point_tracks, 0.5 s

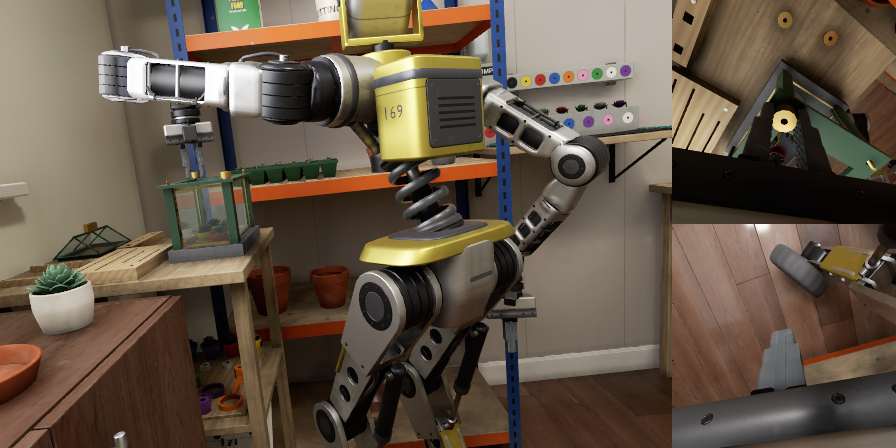R 414 290 1072, 6 100 3, -100 6 7, 0. L -351 -127 1126, 10 98 17, 93 -16 34, 21. Base. Camera 1033, -10 -98 -17
0: (507.2, 295.2, 1.068)
1: (514.1, 345.3, 1.071)
2: (505.4, 345.7, 1.073)
10: (186.3, 123.1, 1.106)
11: (202.3, 171.1, 1.133)
12: (185.4, 173.1, 1.119)
base: (0.000, 0.000, 0.000)

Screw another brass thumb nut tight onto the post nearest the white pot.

0: (507.2, 295.2, 1.069)
1: (514.1, 345.3, 1.071)
2: (505.3, 345.6, 1.073)
10: (186.1, 123.4, 1.107)
11: (198.3, 171.7, 1.154)
12: (188.9, 173.2, 1.099)
